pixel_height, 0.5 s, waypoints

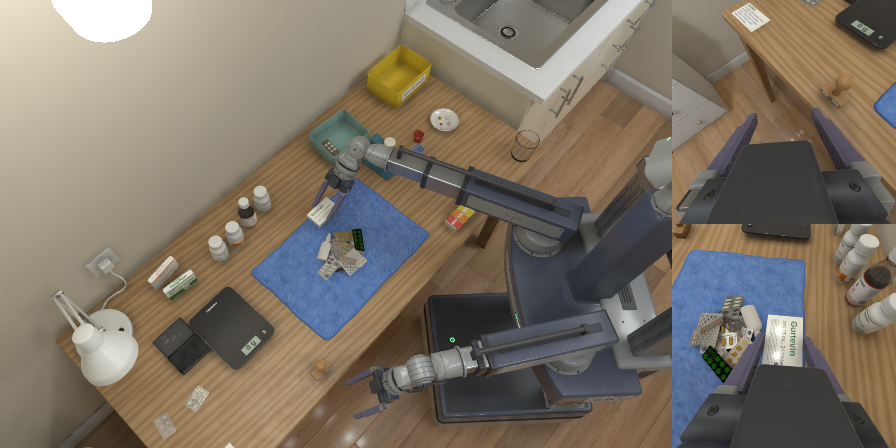R -46 1567 882, -46 74 -49, -73 0 69, 55. L 47 1566 297, -66 74 -14, -21 0 98, 80. Camera 1666, 0 88 47, 100 0 0

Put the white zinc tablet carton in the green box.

R335161099500507500498 L354398099
